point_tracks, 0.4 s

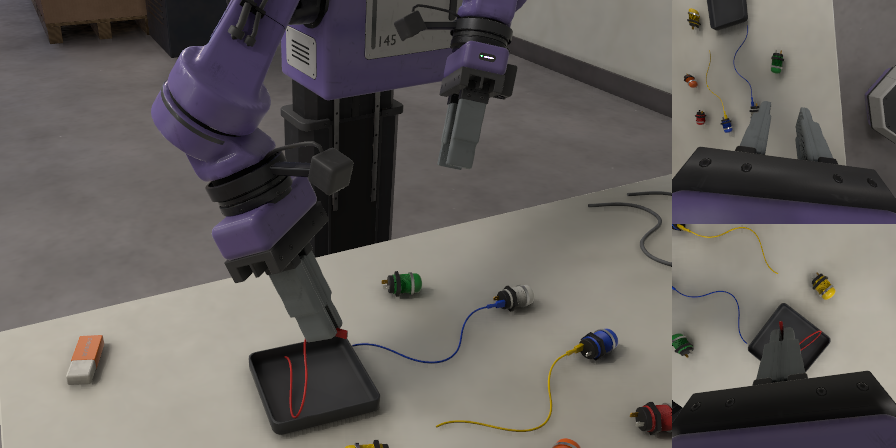R -14 86 614, 41 87 27, -39 44 -81, 3. L 138 -77 806, -20 98 4, -8 -5 100, 33. Camera 1302, 1 -88 -48
0: (259.1, 201.1, 0.581)
1: (324.3, 314.0, 0.624)
2: (313.6, 328.5, 0.605)
10: (475.9, 53.2, 0.802)
11: (449.2, 157.1, 0.833)
12: (460.9, 155.2, 0.780)

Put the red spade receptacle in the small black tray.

0: (258.8, 231.4, 0.596)
1: (321.9, 340.6, 0.637)
2: (312.8, 353.6, 0.621)
10: (476.0, 53.3, 0.802)
11: (449.2, 157.1, 0.833)
12: (460.8, 155.3, 0.780)
